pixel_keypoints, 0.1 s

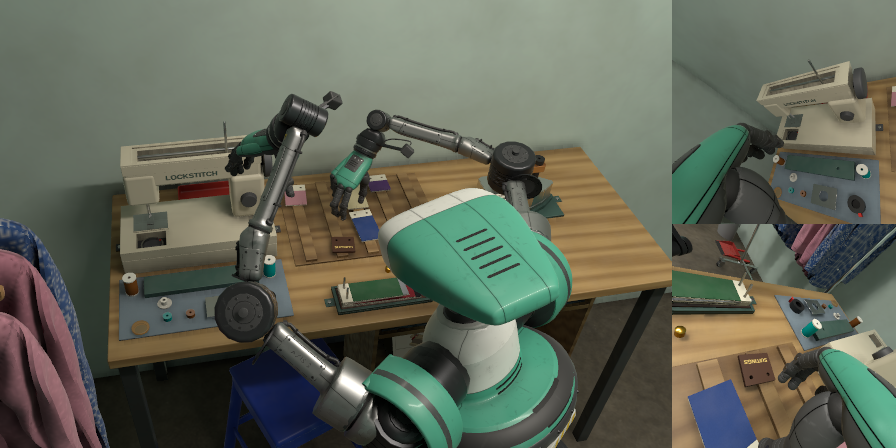R 37 -44 1726, -5 74 67, -65 49 -59, 63, tips 15 8 125, 23 86 126, 6 86 125, -10 40 66, -21 39 59. L -132 -87 1325, -4 74 67, 78 45 -45, 96, tips 15 12 123, 21 -106 124, 4 -106 125, -13 -107 122, -28 -104 102. Base. Camera 1986, 4 -74 -67

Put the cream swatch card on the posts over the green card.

R517405515524453512503471518t500500500i500500500m500499500r500500500l500500500 L428352500 B500500500
